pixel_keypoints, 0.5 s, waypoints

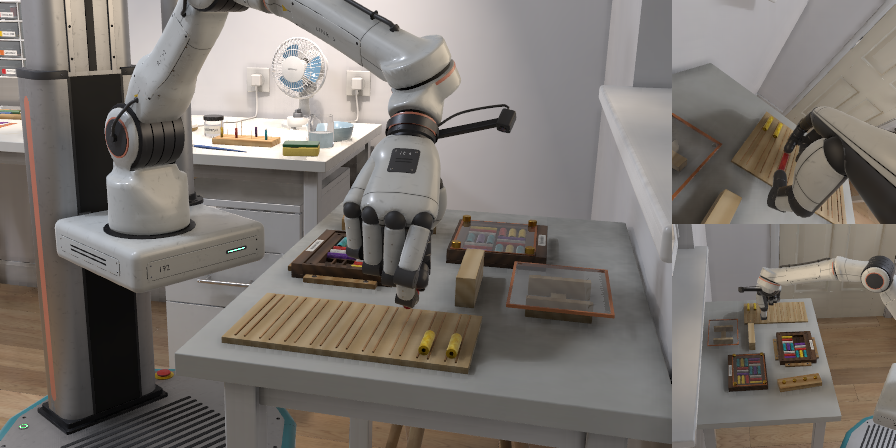R 92 90 961, -1 96 27, -27 26 -93, 20, tips 24 37 155, 24 94 157, 9 61 96, -14 57 86, -30 57 78. Base. Camera 377, 1 -96 -27

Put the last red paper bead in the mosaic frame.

R544413585544543574540552590t500504499i500498499m500501497r500502497l500501498 B500500500
